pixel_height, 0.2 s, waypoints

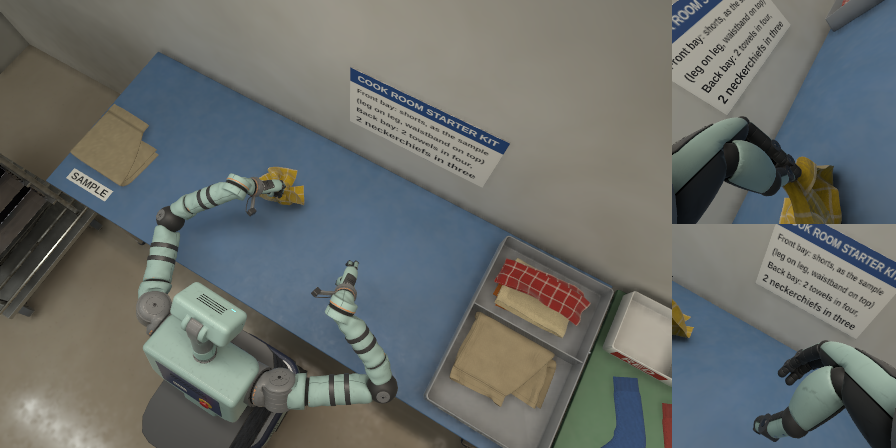R -10 1476 372, -21 93 29, 56 -13 82, 48, tips 13 9 105, 18 70 105, 3 70 105. L -229 1535 669, 12 99 6, -88 14 -45, 0, tips 10 -37 103, 17 -34 102, 3 -42 106. Base. Camera 1707, -2 94 34, 100 2 0

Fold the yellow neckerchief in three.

R343272232t500500500i500500500m500500500 L279194172500500500500t507471483i497518488m502514492 B500501500
